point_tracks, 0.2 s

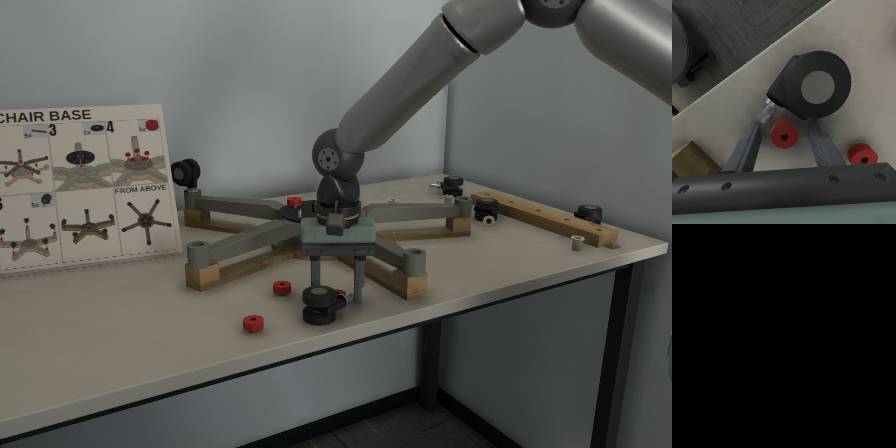R 2 111 1020, -1 95 30, -100 1 -4, 53. Camera 427, 1 -95 -30
0: (336.8, 220.8, 0.983)
1: (359.5, 293.5, 1.021)
2: (313.0, 294.1, 1.018)

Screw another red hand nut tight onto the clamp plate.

0: (336.8, 222.5, 0.984)
1: (359.5, 295.1, 1.022)
2: (313.0, 295.7, 1.019)
